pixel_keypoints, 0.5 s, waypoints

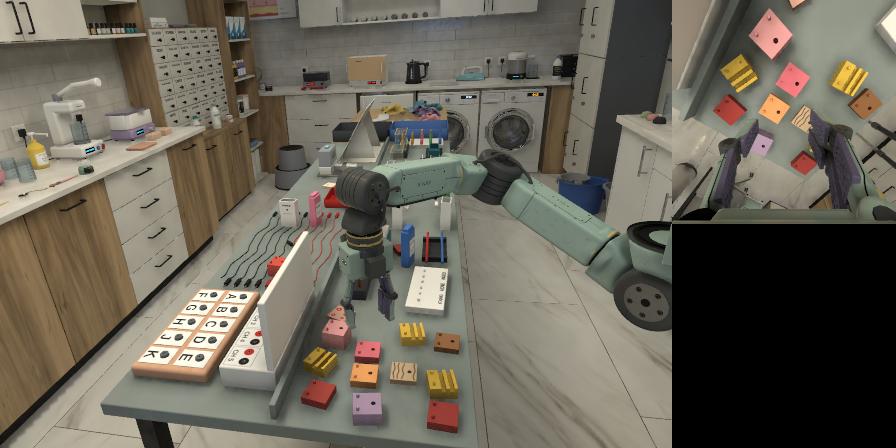R 61 168 856, 7 92 39, 92 -22 34, 62. Base. Camera 631, -6 -92 -39

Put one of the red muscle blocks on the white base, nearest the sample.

R488600465472682495514689437 B500500500
